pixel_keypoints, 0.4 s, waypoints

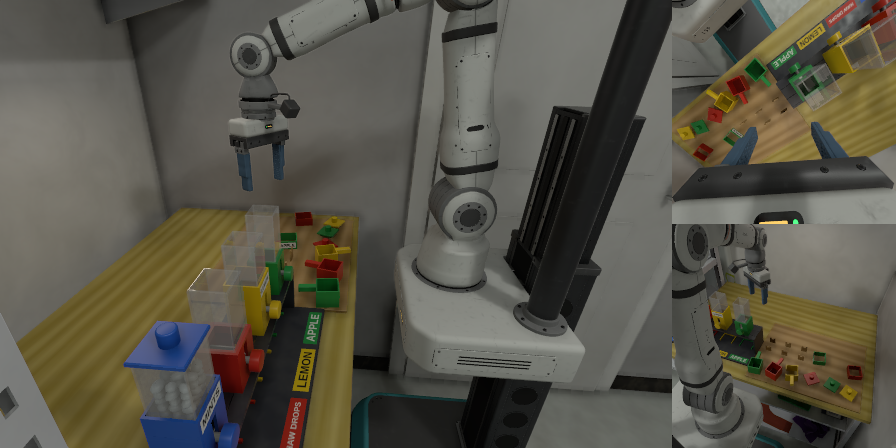R -146 -91 703, -2 90 43, -57 35 -74, 76. Base. Camera 549, 2 -90 -43

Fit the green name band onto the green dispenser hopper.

R437342702457414665420422715
